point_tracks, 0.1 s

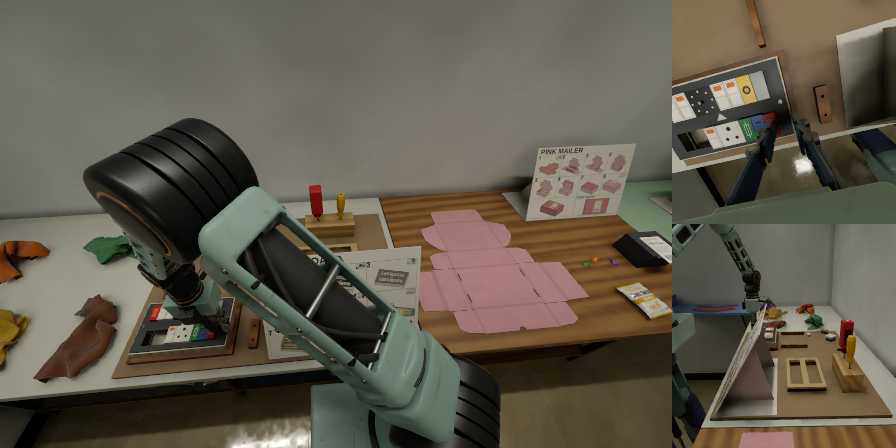R -323 274 680, 0 69 72, 99 -7 7, 30. Base. Camera 780, 0 -69 -73
0: (198.5, 303.9, 0.593)
1: (206.4, 325.1, 0.678)
2: (225.4, 323.3, 0.682)
base: (0.000, 0.000, 0.000)

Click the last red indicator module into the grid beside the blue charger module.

0: (199.1, 304.5, 0.596)
1: (206.9, 325.6, 0.681)
2: (225.8, 323.7, 0.684)
